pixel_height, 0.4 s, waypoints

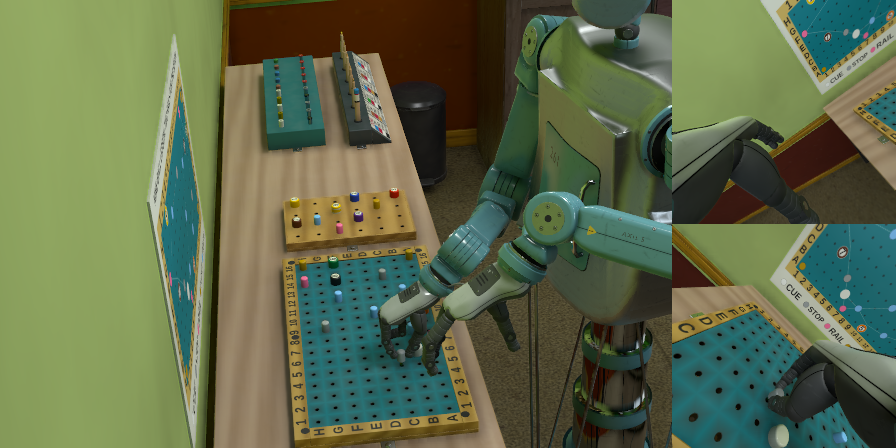R 41 1135 1469, -6 100 -1, -99 -6 -8, 3, tips 15 33 124, 16 58 125, 7 44 64. L 127 861 1104, 0 100 0, 97 0 25, 96, tips 15 12 123, 21 -106 124, 4 -106 125. Base. Camera 1189, -3 51 86, 100 6 0

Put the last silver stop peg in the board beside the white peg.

R400354046500500500497t501506498i501493498m500500501 L471352328 B500500500
